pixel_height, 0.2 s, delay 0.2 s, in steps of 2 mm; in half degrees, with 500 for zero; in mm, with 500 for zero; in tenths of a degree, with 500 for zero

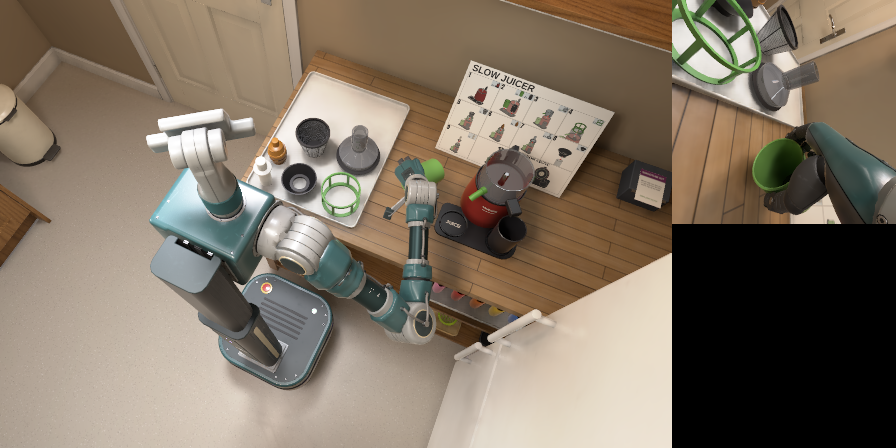R 229 1254 664, 41 88 24, -50 0 87, 74, tips 15 5 124, 21 93 126, 5 94 125, -12 91 122, -28 91 109. Base. Camera 2151, 0 92 39, 100 0 0

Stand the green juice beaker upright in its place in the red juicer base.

R417191460494532518485t500527497i499485501m499493500r500495500l500502500 B500500500
